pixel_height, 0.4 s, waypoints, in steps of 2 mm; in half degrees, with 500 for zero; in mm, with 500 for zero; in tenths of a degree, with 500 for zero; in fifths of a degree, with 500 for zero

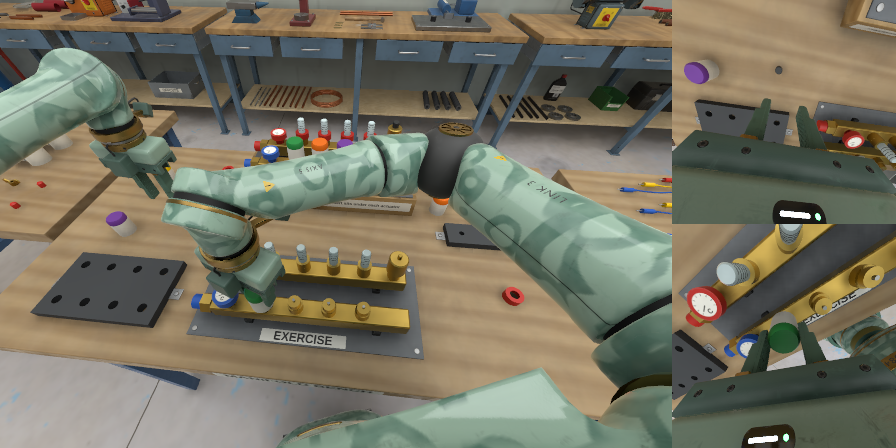R -133 402 189, 0 100 0, 90 0 -43, 39. L -355 357 384, -1 100 0, 99 1 -17, 37. Base. Head -14 50. Camera 1382, 0 76 64, 100 0 0

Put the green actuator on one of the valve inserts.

R257292487499500500490 L162192512500500500500 B500500500
